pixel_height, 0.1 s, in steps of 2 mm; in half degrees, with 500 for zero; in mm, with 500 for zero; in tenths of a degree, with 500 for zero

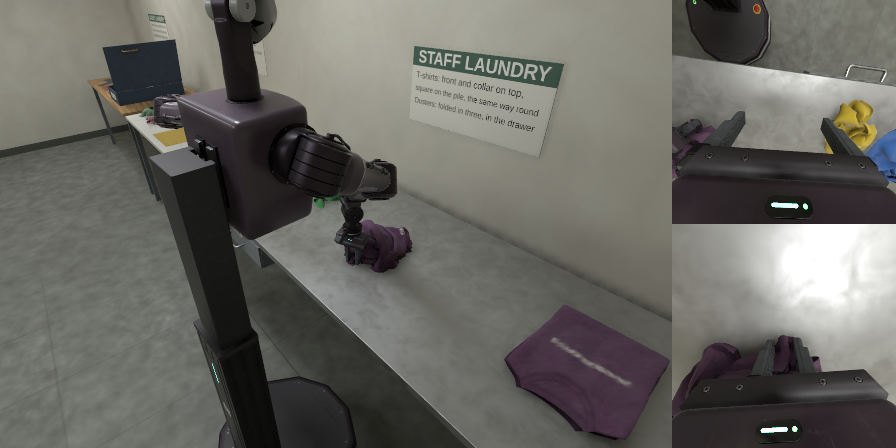R 30 873 1122, 0 100 0, -88 0 47, 27. L -268 682 1264, 0 100 0, -64 0 77, 110. Base. Camera 1693, -2 54 84, 100 4 0

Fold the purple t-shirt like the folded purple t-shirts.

R352259409500500500495 L271198505500500500500
